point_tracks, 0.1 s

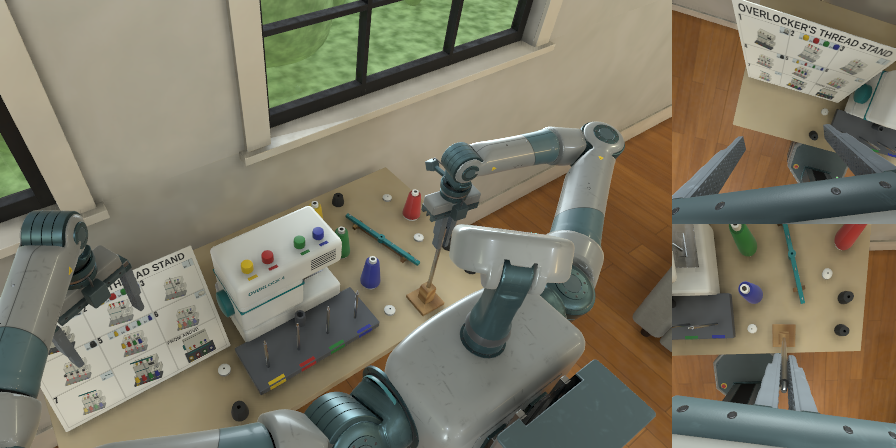R 266 45 1276, -3 69 72, 91 -27 30, 11. L -417 194 915, -3 69 72, 53 -60 60, 128. Base. Camera 1204, 3 -69 -72
0: (448.6, 207.2, 1.190)
1: (434.3, 242.6, 1.272)
2: (444.7, 239.1, 1.281)
10: (85.2, 290.3, 0.828)
11: (137.7, 301.0, 0.959)
12: (72.8, 360.4, 0.870)
base: (0.000, 0.000, 0.000)

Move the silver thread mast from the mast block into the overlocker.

0: (449.5, 203.6, 1.181)
1: (436.9, 238.8, 1.265)
2: (443.8, 236.5, 1.271)
10: (85.1, 290.5, 0.828)
11: (137.6, 301.1, 0.959)
12: (72.7, 360.5, 0.870)
